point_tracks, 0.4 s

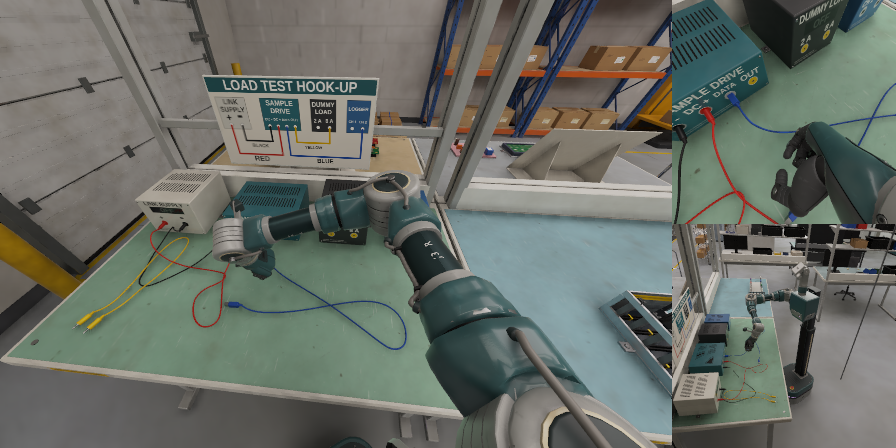R -247 120 646, -61 45 65, 77 12 63, 8, tips 18 31 106, 18 63 108, 6 44 75, -10 40 66, -21 39 60. Base. Head -25 42. Camera 604, 0 -74 -67
0: (266.0, 249.0, 0.567)
1: (244.3, 264.7, 0.637)
2: (253.9, 264.7, 0.654)
3: (0.018, 0.031, 0.106)
4: (0.018, 0.063, 0.108)
5: (0.006, 0.044, 0.075)
6: (-0.010, 0.040, 0.066)
7: (-0.021, 0.039, 0.060)
base: (0.000, 0.000, 0.000)
head: (-0.434, 0.732)

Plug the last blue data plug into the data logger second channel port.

0: (247.6, 262.3, 0.532)
1: (233.9, 283.3, 0.606)
2: (243.1, 277.8, 0.625)
7: (-0.021, 0.040, 0.060)
head: (-0.433, 0.732)
